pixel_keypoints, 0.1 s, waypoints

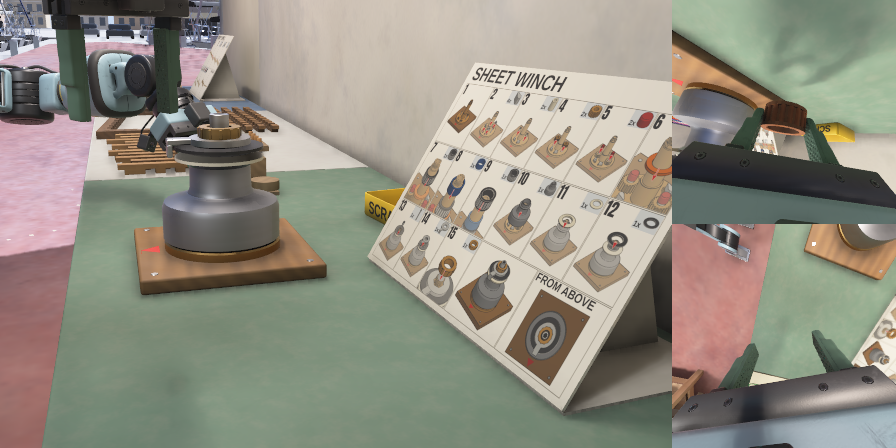R -184 -106 607, -1 96 27, 67 -20 72, 76. L -186 -81 1114, 57 80 -20, 58 -22 79, 55. Base. Camera 1110, 1 -96 -27

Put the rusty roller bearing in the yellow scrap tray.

R281119501240325501337313500 L384315462442395476422405475 B500500500
